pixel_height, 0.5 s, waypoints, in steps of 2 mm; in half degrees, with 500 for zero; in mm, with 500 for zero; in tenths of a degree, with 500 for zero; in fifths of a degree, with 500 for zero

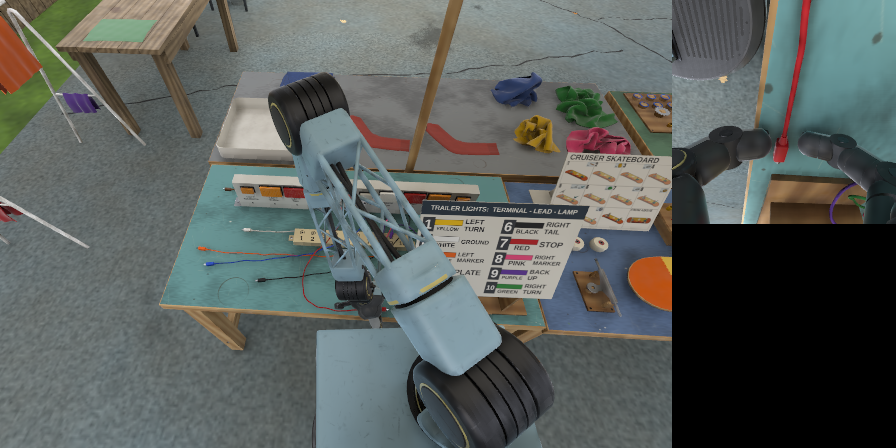R 138 1054 351, 33 94 8, -10 -5 99, 22, tips 0 -23 157, 30 124 157, 0 22 160, -30 125 157. Base. Head -2 57. Camera 1909, 0 83 55, 100 0 0

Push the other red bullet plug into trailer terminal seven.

R376308426501500500490t500504501i500499501m500493500r500500500 B500500500 E500500
